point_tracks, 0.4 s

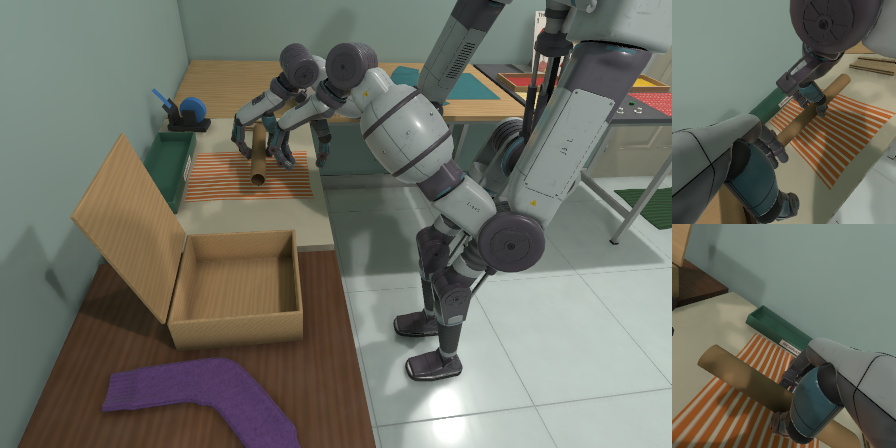R -216 -200 1049, -6 76 65, -99 4 -14, 32, tips 22 29 153, 30 81 155, 6 81 155. L -73 -150 898, 3 78 63, 99 6 -12, 50, tips 22 -23 153, 30 -93 154, 6 -93 154. Base. Camera 1384, 6 -77 -64
0: (253.0, 108.5, 0.971)
1: (266.0, 150.0, 1.053)
2: (246.8, 150.3, 1.045)
3: (0.022, 0.029, 0.153)
4: (0.030, 0.081, 0.155)
5: (0.006, 0.081, 0.155)
10: (298.9, 110.1, 0.822)
11: (318.4, 159.8, 0.894)
12: (289.2, 158.7, 0.902)
13: (0.022, -0.023, 0.153)
14: (0.030, -0.093, 0.154)
15: (0.006, -0.093, 0.154)
base: (0.000, 0.000, 0.000)

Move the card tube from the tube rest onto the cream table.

0: (252.4, 108.6, 0.972)
1: (262.8, 150.2, 1.052)
2: (249.0, 150.5, 1.047)
3: (0.022, 0.044, 0.150)
4: (0.029, 0.071, 0.152)
5: (0.006, 0.076, 0.153)
10: (298.2, 110.2, 0.822)
11: (317.8, 159.9, 0.894)
12: (288.4, 158.8, 0.902)
13: (0.022, -0.022, 0.153)
14: (0.030, -0.093, 0.155)
15: (0.006, -0.094, 0.154)
